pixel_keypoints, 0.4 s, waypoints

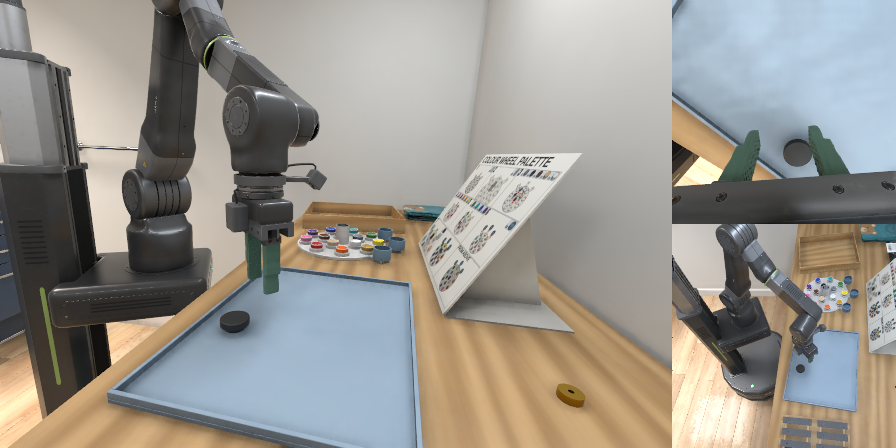R -110 79 456, -4 97 23, 59 20 -78, 51. Camera 249, 5 -97 -22

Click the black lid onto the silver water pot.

R394488418390601427406633416
